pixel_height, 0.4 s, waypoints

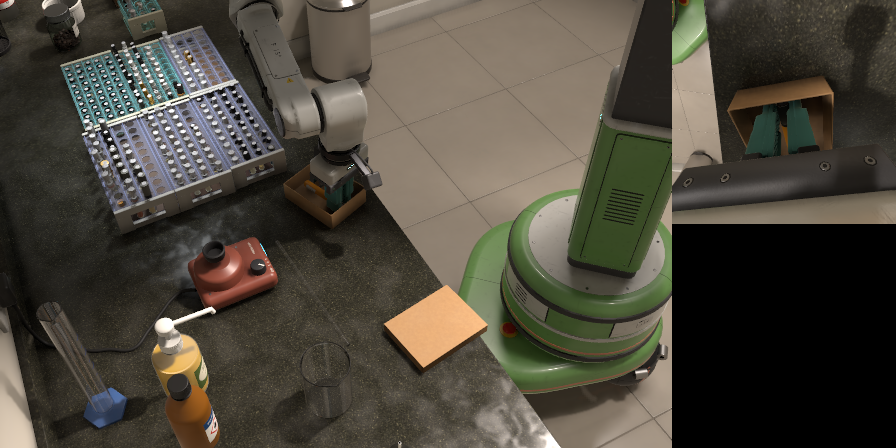R -45 963 916, -6 100 6, -69 0 -73, 14. Camera 984, -4 74 67, 100 5 0

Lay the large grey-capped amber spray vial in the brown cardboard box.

R338200021500500501515
